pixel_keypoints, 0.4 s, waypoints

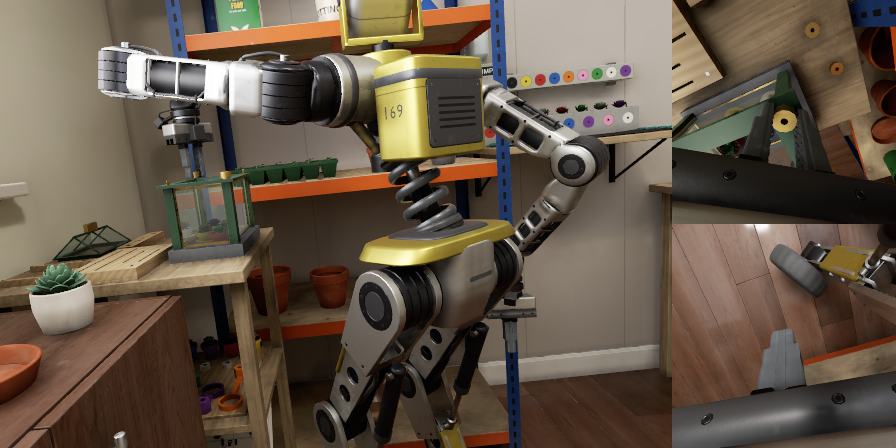R 414 291 1072, 6 100 3, -100 6 7, 0. L -352 -127 1126, 11 98 17, 59 -20 78, 21. Base. Camera 1033, -10 -98 -17

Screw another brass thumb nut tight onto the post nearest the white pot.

R670606500679681499667681500 L351350501366421490352424511 B500500500
